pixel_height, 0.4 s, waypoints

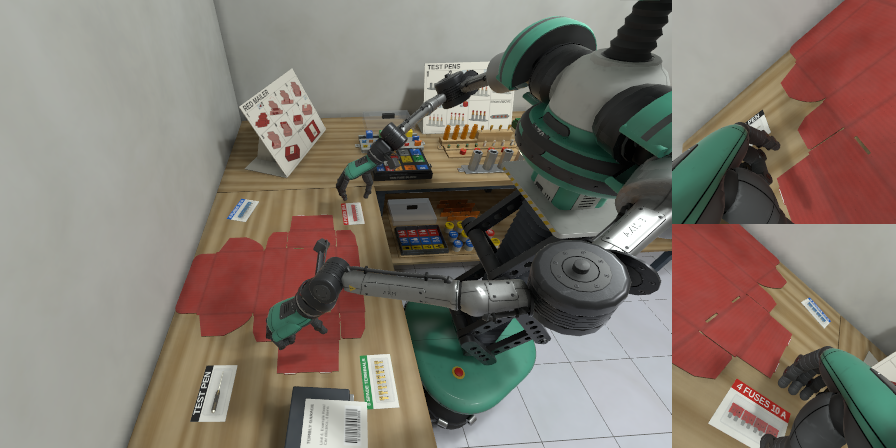R 57 631 790, -1 100 -1, -100 -1 -8, 52, tips 15 13 124, 21 80 125, 4 81 125, -12 81 122, -28 83 109. L -93 629 320, 12 99 0, 99 -12 4, 72, tips 15 12 123, 15 -105 124, 6 -43 75, -10 -40 66, -22 -39 60. Base. Camera 713, -1 69 72, 100 1 0

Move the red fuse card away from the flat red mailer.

R354209014500499500501t500500500i500500500m500499500r500500500l500500500 L294331084500500500501t500500500i500500501m500500500r500500500l500500501 B500500500
